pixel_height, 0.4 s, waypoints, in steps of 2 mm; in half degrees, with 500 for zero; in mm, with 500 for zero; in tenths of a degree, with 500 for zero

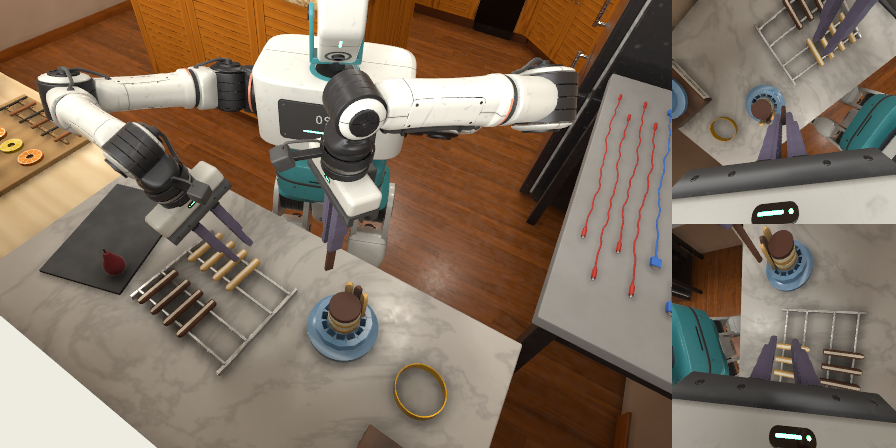R -153 603 430, 40 91 5, -59 30 -74, 27. L 19 519 390, -6 100 1, -44 -4 90, 9. Base. Camera 1618, 4 77 63, 100 -5 0

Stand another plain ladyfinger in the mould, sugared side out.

R235249501476417508500 L338254534498513493498 B500500500
